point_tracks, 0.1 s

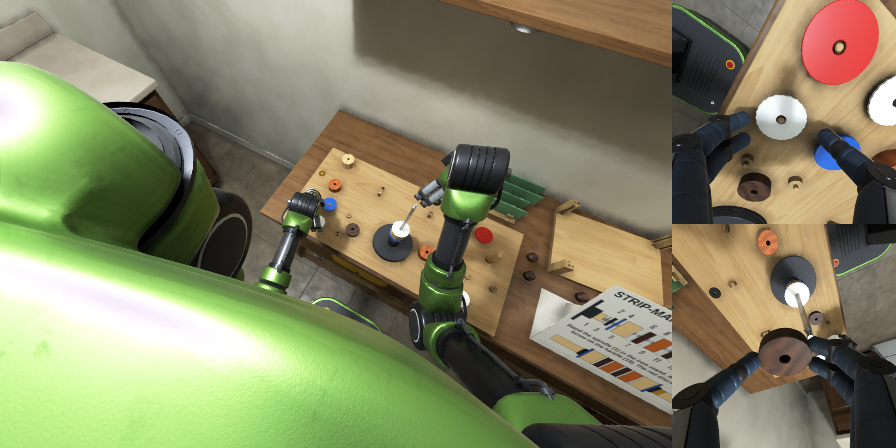R 244 -85 633, -16 21 97, -76 60 -25, 46, tips 0 -32 145, 12 31 147, -12 32 147. L -70 -24 946, 10 40 91, 0 -91 40, 67, tips 0 43 145, 12 -41 147, -12 -41 147. Base. Camera 911, 0 -40 -92
0: (461.3, 170.6, 0.517)
1: (439.3, 182.6, 0.642)
2: (422.0, 197.3, 0.625)
3: (0.000, -0.032, 0.145)
4: (0.012, 0.031, 0.147)
5: (-0.012, 0.032, 0.147)
10: (310.9, 201.7, 0.837)
11: (317.1, 206.7, 0.964)
12: (316.4, 227.3, 0.929)
13: (0.000, 0.043, 0.145)
14: (0.012, -0.041, 0.147)
15: (-0.012, -0.041, 0.147)
base: (0.000, 0.000, 0.000)

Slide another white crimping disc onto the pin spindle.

0: (448.7, 180.0, 0.520)
1: (427.0, 192.2, 0.642)
2: (413.4, 203.5, 0.629)
3: (0.000, -0.024, 0.144)
4: (0.012, 0.025, 0.146)
5: (-0.012, 0.024, 0.146)
10: (310.8, 201.8, 0.837)
11: (317.0, 206.7, 0.964)
12: (316.2, 227.5, 0.928)
14: (0.012, -0.042, 0.147)
15: (-0.012, -0.042, 0.147)
